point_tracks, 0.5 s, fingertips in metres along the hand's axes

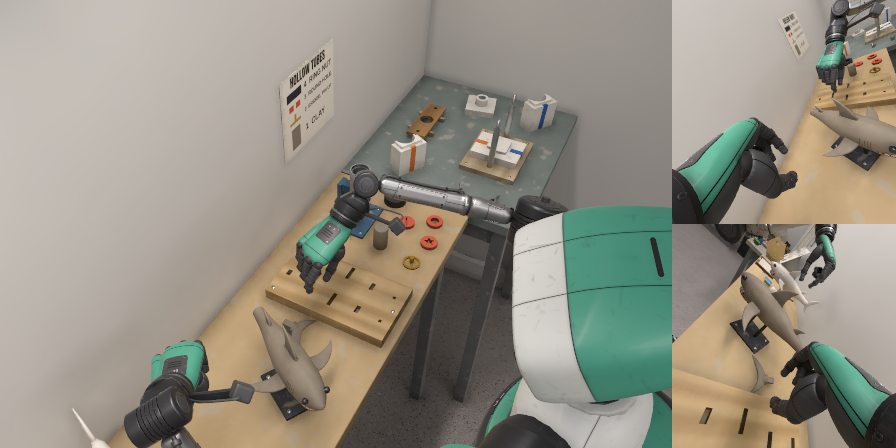R -35 116 1238, -17 73 66, -67 41 -63, 20, tips 15 23 124, 15 72 126, 7 43 75, -10 40 66, -22 39 60. L -207 248 979, 7 52 85, 19 83 -52, 16, tips 15 -25 124, 15 -69 126, 7 -43 74, -10 -40 66, -22 -39 60. Base. Camera 1056, -1 -72 -69
0: (327.4, 238.2, 1.159)
1: (324.4, 276.7, 1.251)
2: (310.8, 286.0, 1.226)
3 thumb: (0.015, 0.023, 0.124)
4 index: (0.015, 0.072, 0.126)
5 middle: (0.007, 0.043, 0.075)
6 ring: (-0.010, 0.040, 0.066)
7 little: (-0.022, 0.039, 0.060)
10: (182.2, 354.3, 0.877)
11: (204.7, 391.1, 0.970)
12: (203.0, 368.9, 0.989)
13 thumb: (0.015, -0.025, 0.124)
14 index: (0.015, -0.069, 0.126)
15 middle: (0.007, -0.043, 0.074)
16 ring: (-0.010, -0.040, 0.066)
17 little: (-0.022, -0.039, 0.060)
base: (0.000, 0.000, 0.000)

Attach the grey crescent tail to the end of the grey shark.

0: (294.5, 269.2, 1.185)
1: (289.7, 303.6, 1.277)
2: (280.3, 316.0, 1.248)
4 index: (0.015, 0.071, 0.126)
7 little: (-0.021, 0.039, 0.059)
10: (181.9, 354.5, 0.877)
11: (204.6, 391.2, 0.970)
12: (202.9, 369.1, 0.989)
17 little: (-0.021, -0.039, 0.059)
